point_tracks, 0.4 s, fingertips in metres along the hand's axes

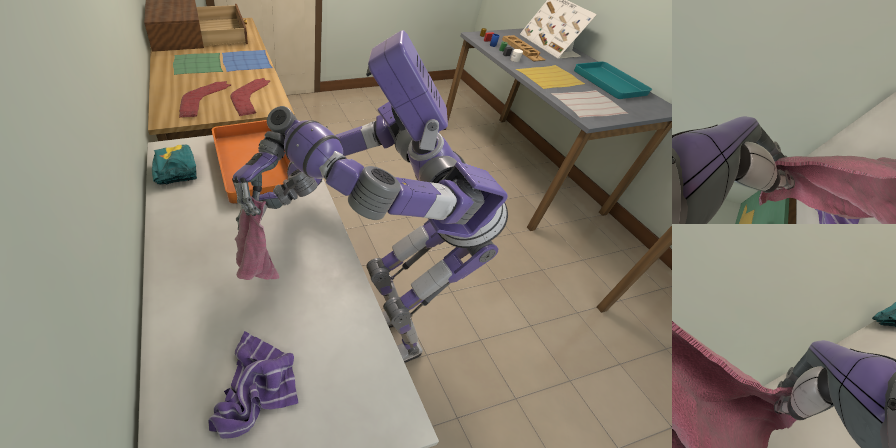R -263 20 1150, -34 92 -18, -93 -31 18, 0, tips 14 43 125, 22 53 126, 2 50 125, -13 47 121. L -205 -37 982, 6 96 26, 77 -21 60, 0, tips 15 -43 125, 21 -55 127, 3 -50 126, -13 -47 121. Base. Camera 1034, 5 -70 -71
0: (259.1, 191.8, 1.171)
1: (246.5, 230.9, 1.148)
2: (240.3, 228.7, 1.151)
3 thumb: (0.014, 0.043, 0.125)
4 index: (0.022, 0.053, 0.126)
5 middle: (0.002, 0.050, 0.125)
6 ring: (-0.013, 0.047, 0.121)
10: (245.6, 158.9, 0.951)
11: (255.0, 207.3, 0.988)
12: (247.6, 208.8, 0.976)
13 thumb: (0.015, -0.043, 0.125)
14 index: (0.021, -0.055, 0.127)
15 middle: (0.003, -0.050, 0.126)
16 ring: (-0.013, -0.047, 0.121)
base: (0.000, 0.000, 0.000)

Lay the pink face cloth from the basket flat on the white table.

0: (251.3, 180.7, 1.165)
1: (242.8, 221.2, 1.159)
2: (236.3, 219.4, 1.160)
3 thumb: (0.019, 0.077, 0.106)
4 index: (0.019, 0.029, 0.115)
5 middle: (0.005, 0.041, 0.120)
6 ring: (-0.013, 0.046, 0.121)
10: (246.6, 161.0, 0.948)
11: (251.9, 209.1, 0.991)
12: (244.4, 210.2, 0.979)
13 thumb: (0.020, -0.079, 0.107)
14 index: (0.019, -0.031, 0.116)
15 middle: (0.005, -0.038, 0.120)
